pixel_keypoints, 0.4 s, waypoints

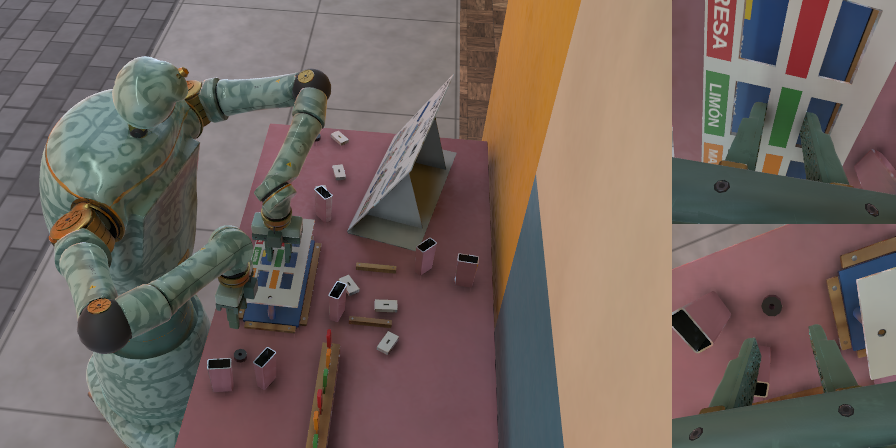R -209 191 1621, -2 70 71, 21 -69 69, 44. L -135 77 1806, -1 70 72, 99 10 -8, 31. Base. Camera 2244, 1 -71 -71

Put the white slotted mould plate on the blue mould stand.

R400623526400692525406657525 L441497502447549503439548502 B500500500
